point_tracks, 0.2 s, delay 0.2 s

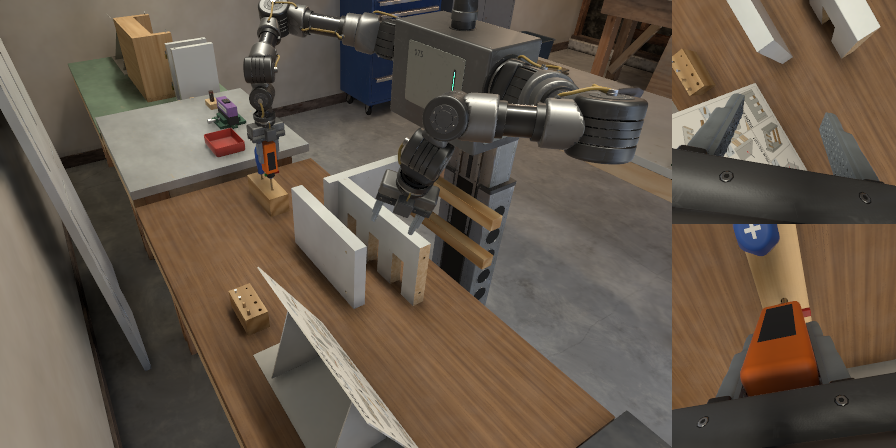R -219 -217 1565, 1 81 59, 86 -31 41, 42. L 121 -5 1010, -19 56 80, 94 34 -2, 72. Base. Camera 937, -1 -81 -59
0: (264.2, 122.1, 1.494)
1: (259.0, 158.8, 1.552)
2: (276.3, 154.1, 1.578)
10: (410.6, 184.7, 0.914)
11: (413.2, 228.1, 1.009)
12: (372.2, 213.1, 1.011)
base: (0.000, 0.000, 0.000)

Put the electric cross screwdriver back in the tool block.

0: (265.2, 128.8, 1.508)
1: (261.4, 164.6, 1.568)
2: (275.8, 160.6, 1.589)
10: (410.7, 184.7, 0.914)
11: (413.3, 228.1, 1.009)
12: (372.2, 213.1, 1.011)
